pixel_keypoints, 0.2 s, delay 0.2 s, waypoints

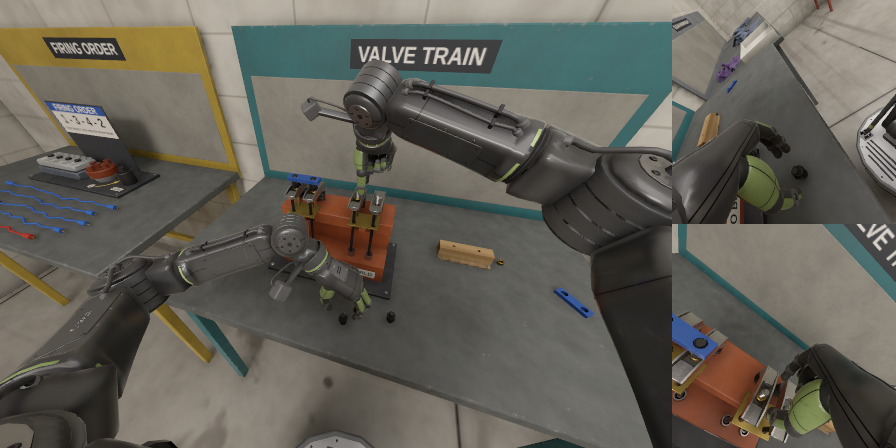R 65 -91 513, -1 77 64, 29 -61 74, 25, tips 16 20 124, 15 76 126, 7 44 66, -10 41 58, -22 40 53. L 15 193 508, -1 76 64, -97 -15 17, 47, tips 15 -16 125, 23 -78 126, 7 -78 125, -10 -40 66, -22 -39 59. Base. Camera 534, 0 -77 -64

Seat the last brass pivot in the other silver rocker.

R582368517568455512569438520t499496500i500501500m500500508r500499505l500499506 L508577501493621500519629502t500501500i500500500m500501501r500500500l500500501 B500500500
